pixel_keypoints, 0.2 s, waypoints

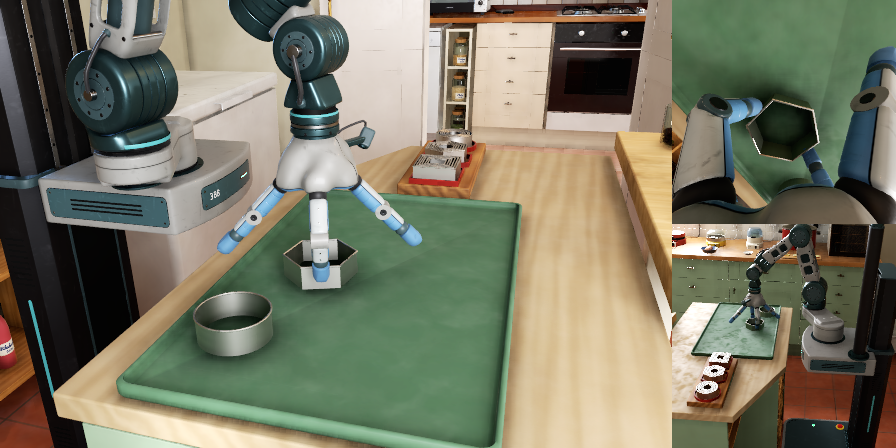R -21 36 816, 3 93 38, 4 38 -93, 83, tips 0 -51 157, 123 0 139, 0 51 157, -123 0 139. Base. Camera 383, -3 -93 -38

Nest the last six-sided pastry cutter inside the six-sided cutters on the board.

R480396495483509487484549504t500509499i493500506m500487498r507500506 B500500500
